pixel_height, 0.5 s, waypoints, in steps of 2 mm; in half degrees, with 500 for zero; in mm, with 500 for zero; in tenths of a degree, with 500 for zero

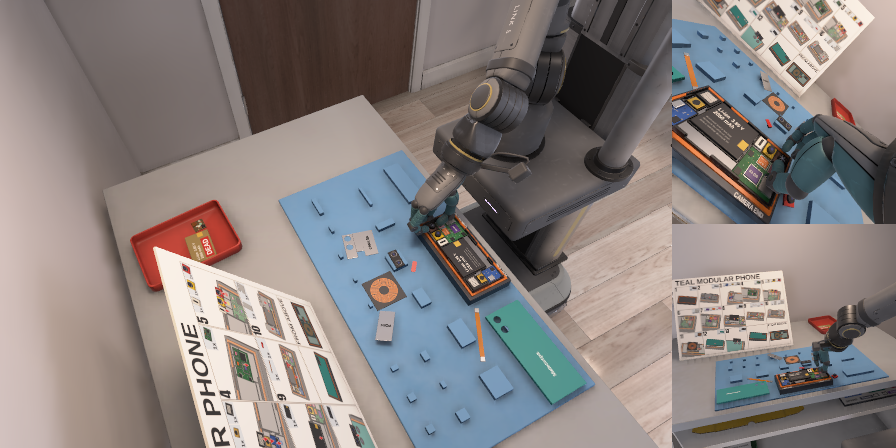R 130 640 449, 5 99 -10, -89 0 -45, 7, tips 15 25 91, 15 54 92, 6 37 62. Base. Camera 1490, -3 81 59, 100 4 0

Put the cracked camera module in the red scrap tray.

R431228423500500500496t500503500i500496500m500500500 B500500500
